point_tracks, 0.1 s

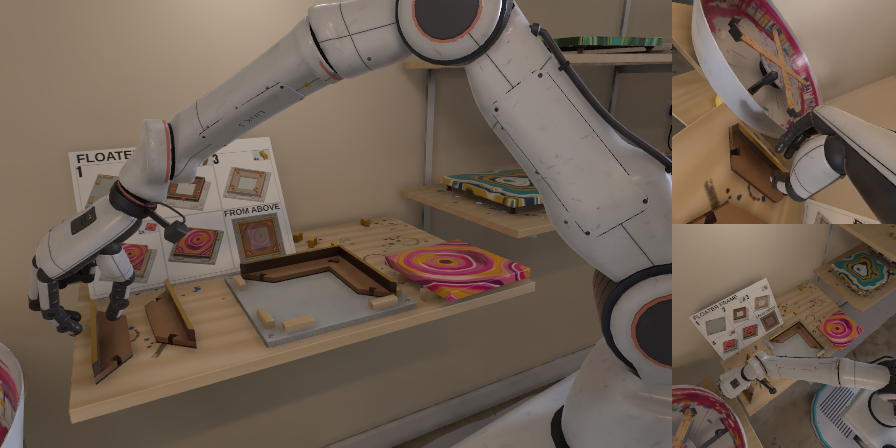R -376 140 730, -13 81 58, -89 16 -43, 32, tips 22 40 176, 34 93 178, 9 93 178, -14 57 94, -30 55 84. Base. Camera 1240, -2 -95 -30
0: (77.7, 254.2, 0.661)
1: (110.1, 309.9, 0.741)
2: (72.6, 318.0, 0.719)
3: (0.022, 0.040, 0.176)
4: (0.034, 0.093, 0.178)
5: (0.009, 0.093, 0.178)
6: (-0.014, 0.057, 0.094)
7: (-0.030, 0.055, 0.084)
base: (0.000, 0.000, 0.000)

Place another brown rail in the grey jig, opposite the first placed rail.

0: (76.1, 255.4, 0.660)
1: (107.9, 311.3, 0.740)
2: (70.3, 319.3, 0.718)
